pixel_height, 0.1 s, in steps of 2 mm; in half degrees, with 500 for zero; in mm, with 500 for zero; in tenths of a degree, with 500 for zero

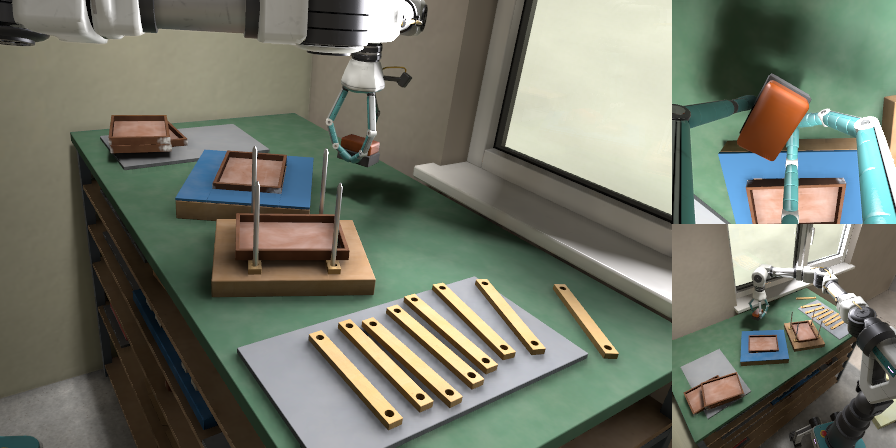R 72 397 1132, -1 100 3, -53 2 -85, 37, tips 0 -41 199, 7 15 194, -6 16 194. Base. Camera 1290, 4 44 90, 100 -8 0

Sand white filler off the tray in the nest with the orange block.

R350153449502476501485t500536491i493476494m506475493 B500500500
